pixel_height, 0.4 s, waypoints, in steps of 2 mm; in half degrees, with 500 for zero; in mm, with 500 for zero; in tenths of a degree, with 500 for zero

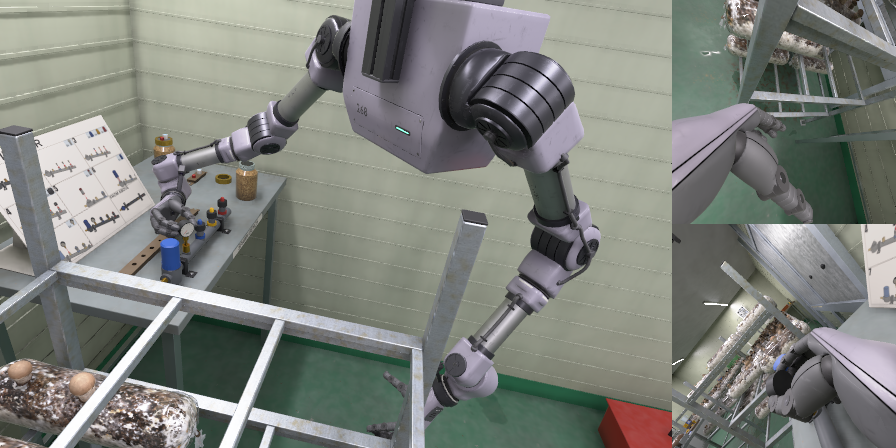R -309 553 912, 77 9 -63, -63 0 -78, 32, tips 15 22 124, 22 69 125, 5 70 125, -12 43 56, -28 40 51. L 205 788 636, -68 44 58, 22 -64 74, 96, tips 15 12 123, 26 -105 124, 5 -106 125, -16 -106 122, -40 -102 103. Base. Camera 1546, 6 48 88, 99 -13 0

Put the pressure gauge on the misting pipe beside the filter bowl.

R182226495500500500485t502524494i499488497m500488496r500500500l500500500 L380402379i500500500m500500500 B500500500
